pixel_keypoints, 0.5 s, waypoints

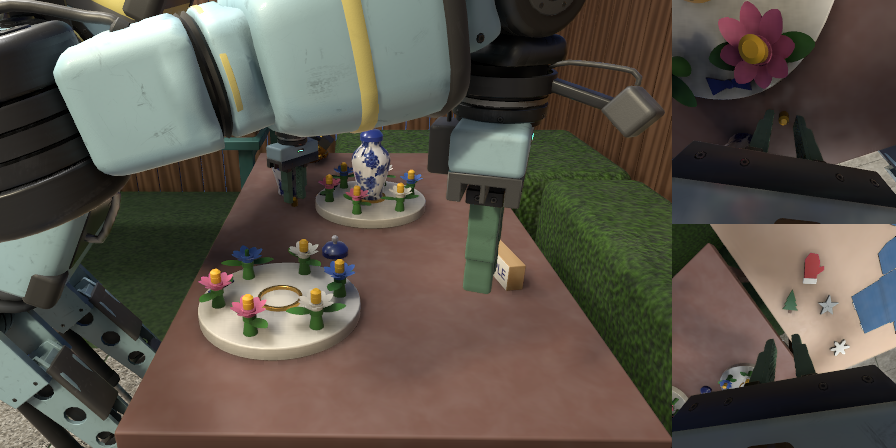R 114 34 435, 1 91 40, -35 38 -85, 22. L -92 -64 1228, 1 92 40, -67 30 -68, 28. Base. Camera 461, -1 -92 -40

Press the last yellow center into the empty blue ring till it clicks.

L456382502453462508462457496 B500500500
